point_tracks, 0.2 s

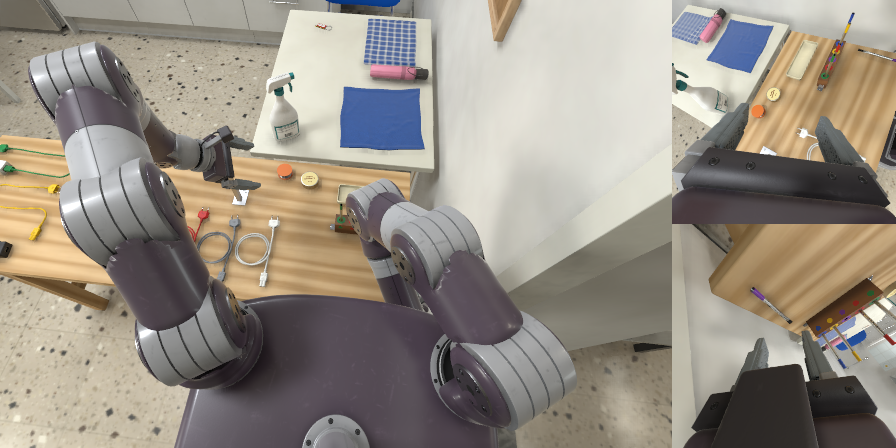R 175 163 911, 9 -23 97, -82 -57 -5, 50. L -212 -144 853, 58 2 81, 20 97 -16, 94. Camera 983, 0 -45 -89
0: (405.8, 305.2, 0.794)
1: (411.6, 291.8, 0.913)
2: (390.3, 277.1, 0.909)
10: (206.5, 156.5, 0.755)
11: (252.9, 186.8, 0.844)
12: (245.8, 143.5, 0.862)

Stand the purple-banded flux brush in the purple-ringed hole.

0: (402.8, 309.0, 0.805)
1: (411.6, 293.5, 0.921)
2: (386.4, 286.3, 0.925)
10: (206.5, 156.5, 0.755)
11: (253.0, 186.8, 0.844)
12: (245.8, 143.5, 0.862)
